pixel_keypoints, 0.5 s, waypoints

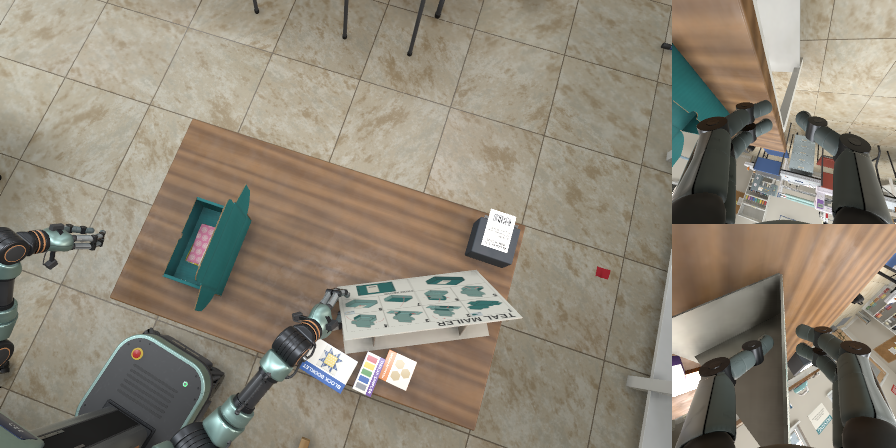R 20 215 1214, 52 -29 80, -11 -96 -27, 24, tips 0 -21 145, 12 21 146, -12 21 146. L -687 28 1261, 39 -10 92, -86 -39 32, 25, tips 0 22 145, 12 -21 146, -12 -20 146. Base. Camera 1327, -1 -24 -97

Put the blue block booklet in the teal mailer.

R484644507508620504507607508t500509500i500493500m500493500 L219522500254508500265518500t500500500i500500500m500500500
